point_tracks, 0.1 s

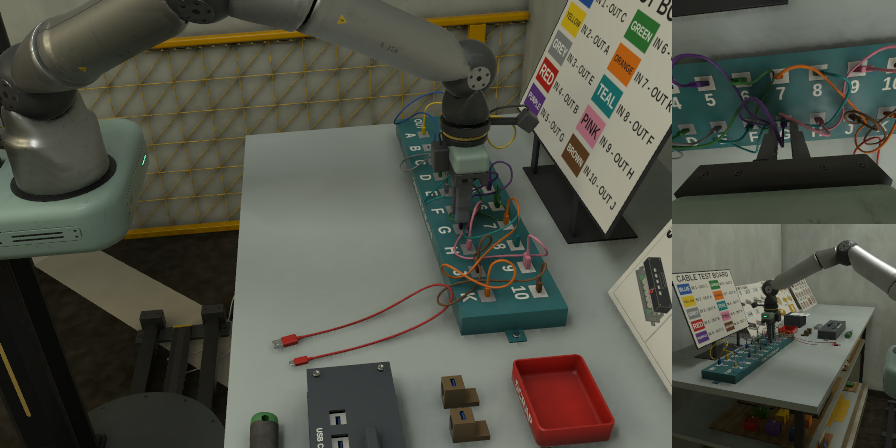R 188 -21 1080, 5 83 55, 7 55 -83, 16. Camera 656, -5 -83 -55
0: (463.4, 137.4, 1.013)
1: (457.2, 202.8, 1.095)
2: (462.3, 215.4, 1.065)

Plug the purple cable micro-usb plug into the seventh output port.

0: (463.4, 137.4, 1.014)
1: (457.4, 203.4, 1.093)
2: (462.1, 214.9, 1.066)
